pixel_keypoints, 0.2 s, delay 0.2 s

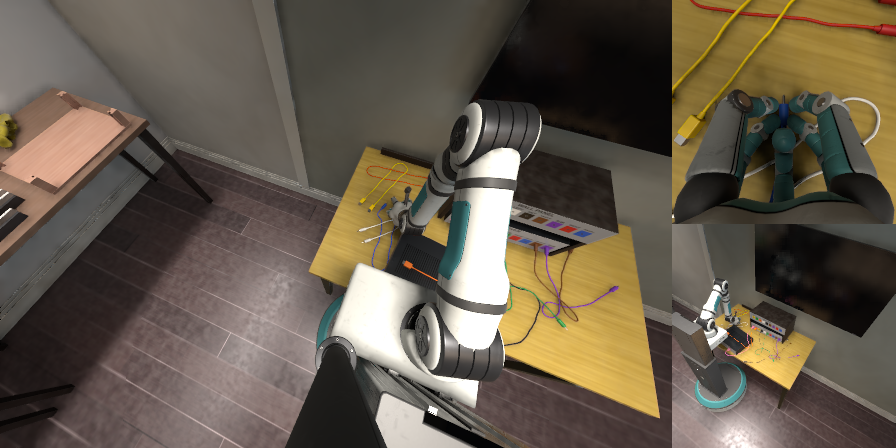R 273 -67 984, 8 -28 96, 52 83 20, 22, tips 0 -24 146, 23 -8 147, 8 8 144, 12 -17 93, -10 -6 144. Base. Camera 1637, 0 -42 -91

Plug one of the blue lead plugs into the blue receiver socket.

R566485497559472499562480496t500500500i500500500m491496495r500500501l506508495 B500500500
